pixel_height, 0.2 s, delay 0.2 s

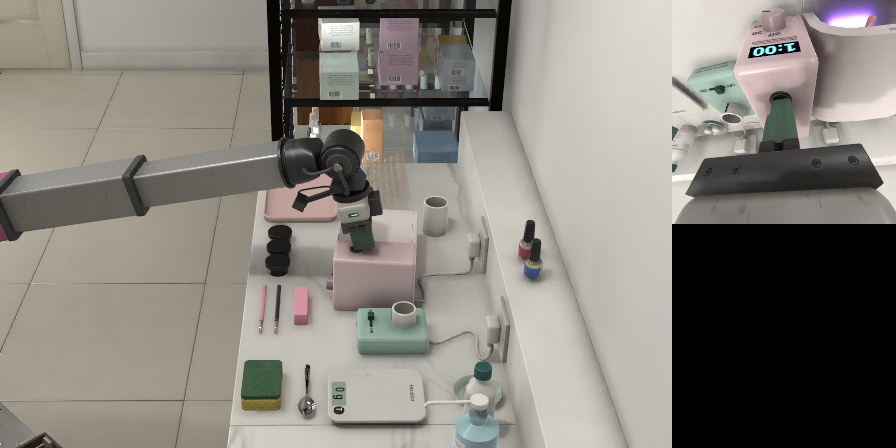R 50 1009 1589, 21 98 0, 2 0 100, 0. Camera 1145, 0 52 85, 100 0 0

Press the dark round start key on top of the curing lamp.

R353221177500500500552
